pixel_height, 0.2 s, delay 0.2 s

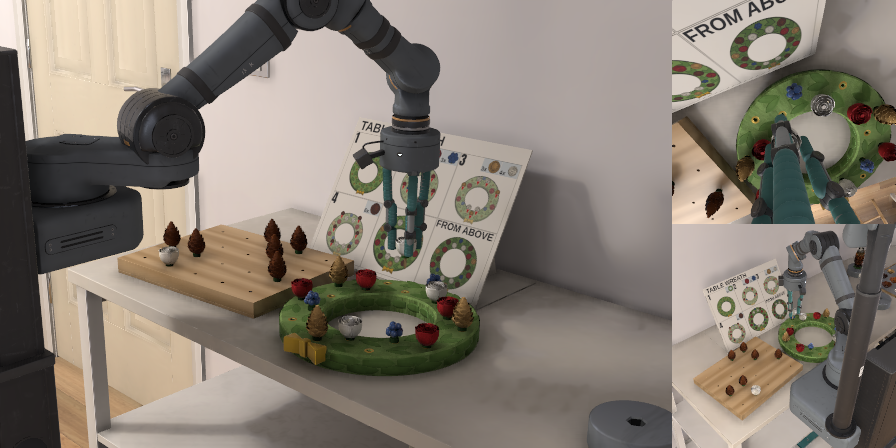R 124 528 1571, -1 100 0, 92 1 -40, 35. Camera 649, 0 30 95, 100 -1 0

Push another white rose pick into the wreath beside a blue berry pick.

R406245117500500499495
